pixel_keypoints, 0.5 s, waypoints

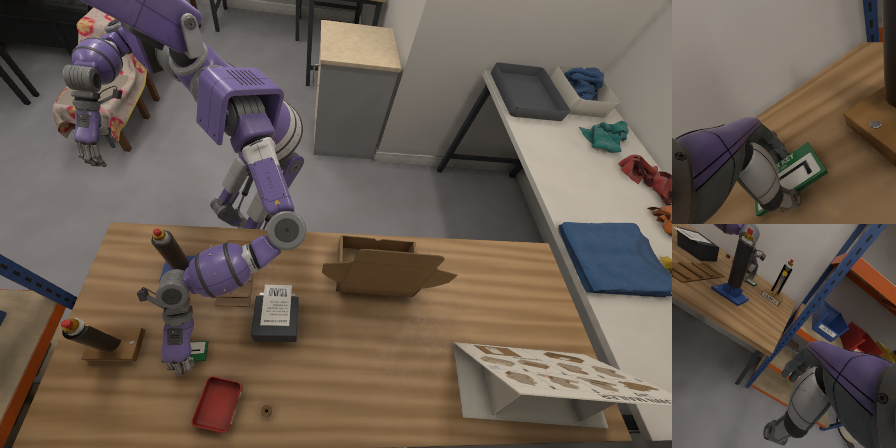R -745 -228 1007, -11 53 84, -4 84 -54, 68, tips 15 5 124, 21 88 125, 4 88 125, -12 88 122. L -407 341 825, -12 53 84, -5 -85 53, 46, tips 15 -15 124, 21 -75 125, 4 -76 125, -13 -75 121. Base. Camera 937, 12 -53 -84

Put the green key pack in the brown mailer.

R251350500276382497266408502t500500500i500500500m500500500r500500500 L309638419337642427328673435t500486498i500507499m500502500r500501500 B500500500
